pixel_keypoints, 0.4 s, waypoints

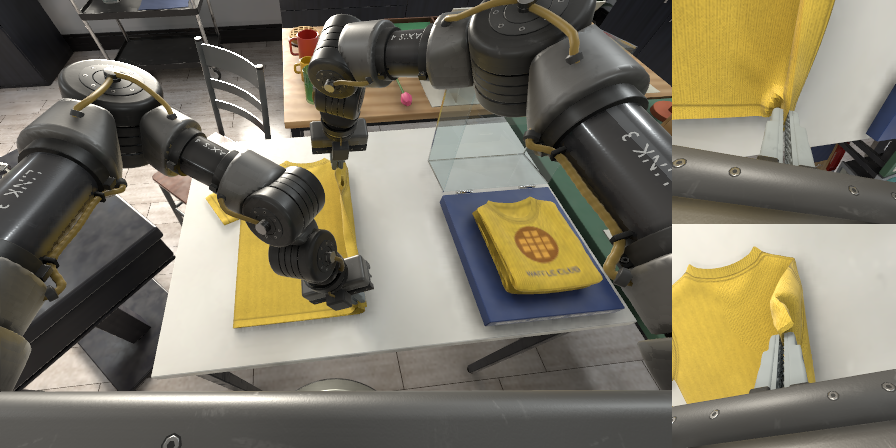R 3 -139 710, -2 38 92, 99 -9 6, 3. L 40 140 591, 41 47 78, 91 -31 -29, 5. Base. Head 0 56. Camera 617, 0 -56 -83

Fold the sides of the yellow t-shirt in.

R480369505478416507485415507 L479580512520606499506612506 B500500500 E499500
